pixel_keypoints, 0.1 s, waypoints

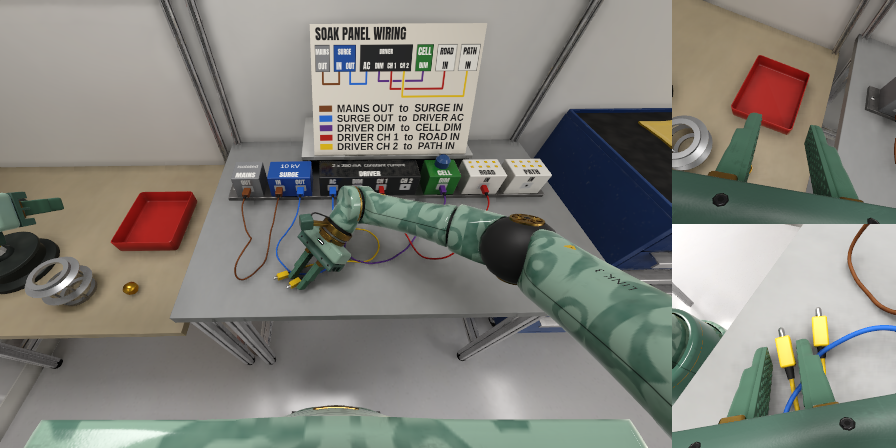R -83 122 596, -59 78 21, -63 -61 48, 23. L -489 -28 438, -14 -19 97, 98 -15 11, 40. Base. Head 0 52. Camera 563, 0 -62 -79

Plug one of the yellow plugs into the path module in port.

R494519500465586510460576492 L124492500224469500181476499 B500500500 E502497
